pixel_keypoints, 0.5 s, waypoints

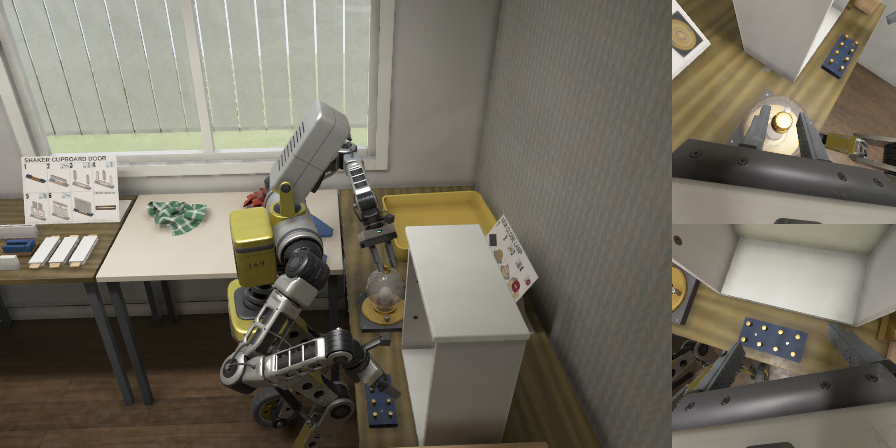R 115 383 1361, 51 53 68, 48 48 -73, 110. L 156 129 1682, 29 95 -10, -91 24 -34, 35. Base. Camera 1231, -1 -84 -55

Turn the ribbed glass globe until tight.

R521701500 L541505490541564501557557501 B500500500
